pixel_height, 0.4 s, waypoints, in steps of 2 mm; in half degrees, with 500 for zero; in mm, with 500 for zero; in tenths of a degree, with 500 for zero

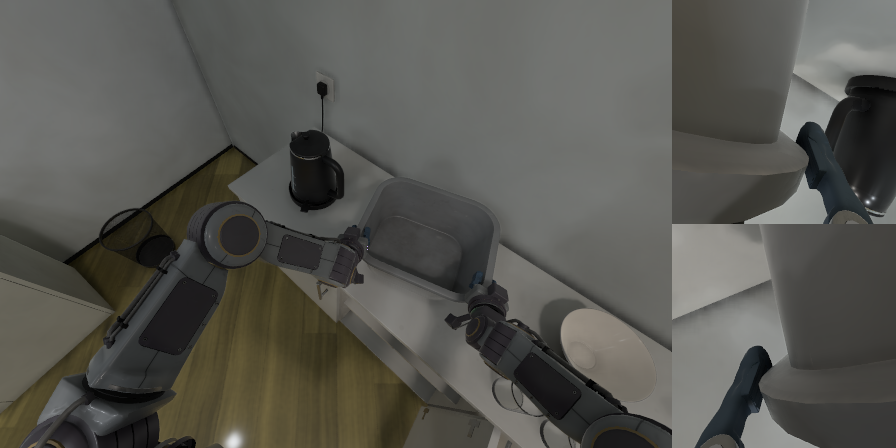R 358 612 215, 42 48 77, -82 -16 55, 19. L 64 612 354, 33 48 81, -94 17 28, 20. Base. Camera 1478, 0 85 53, 100 0 0

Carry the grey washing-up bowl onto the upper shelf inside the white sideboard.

R505278483502498499481 L357220484502503498481 B500500500
